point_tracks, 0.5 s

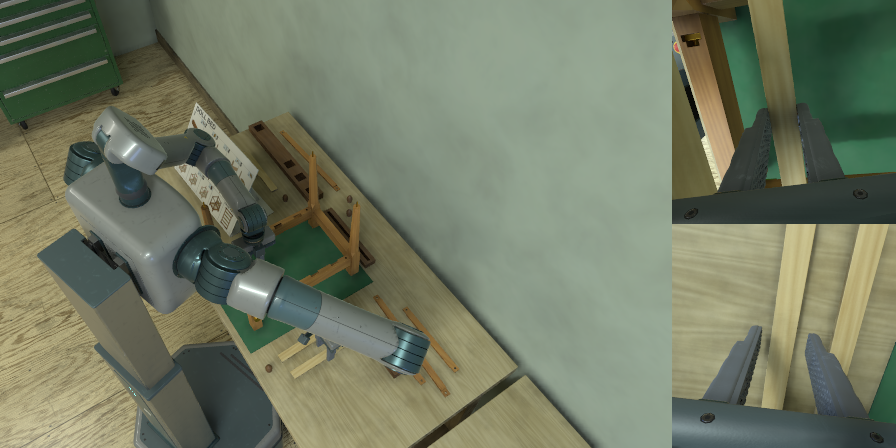R -33 390 1762, -2 60 80, -57 -67 48, 46. L -264 146 1844, -9 63 77, 82 -39 41, 27. Base. Camera 2448, 2 -60 -80
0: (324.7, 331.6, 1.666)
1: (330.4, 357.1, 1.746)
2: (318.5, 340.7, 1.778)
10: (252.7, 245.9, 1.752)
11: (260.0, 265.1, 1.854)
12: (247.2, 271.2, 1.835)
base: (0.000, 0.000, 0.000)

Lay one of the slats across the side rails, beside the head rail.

10: (251.3, 247.5, 1.753)
11: (256.1, 267.7, 1.851)
12: (250.7, 270.4, 1.843)
